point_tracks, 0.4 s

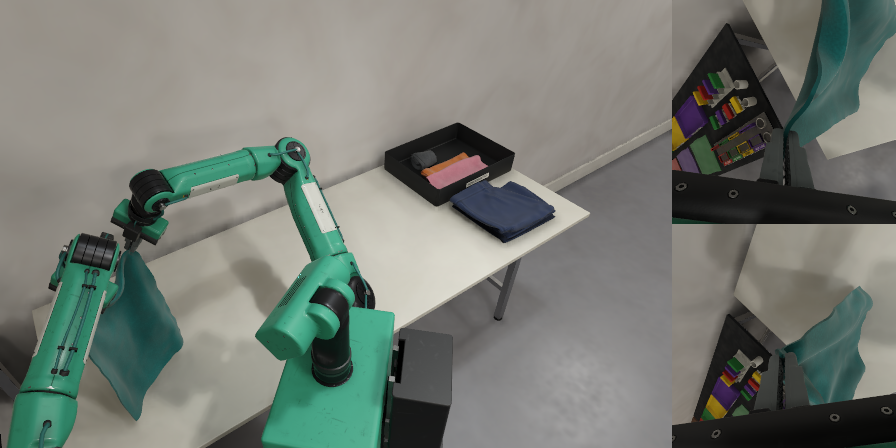R -495 52 1137, -49 59 64, 85 49 19, 4. L -539 180 979, -49 59 64, 85 49 20, 3. Base. Camera 2039, -3 -76 -65
0: (141.6, 214.5, 1.060)
1: (126.0, 242.0, 1.135)
2: (135.2, 246.8, 1.139)
10: (85.2, 279.9, 0.902)
11: (81.7, 311.7, 0.981)
12: (71.0, 306.6, 0.976)
base: (0.000, 0.000, 0.000)

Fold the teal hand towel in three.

0: (141.9, 215.0, 1.058)
1: (126.2, 242.4, 1.133)
2: (135.3, 247.2, 1.138)
10: (85.3, 280.1, 0.900)
11: (82.2, 312.2, 0.979)
12: (70.6, 306.7, 0.974)
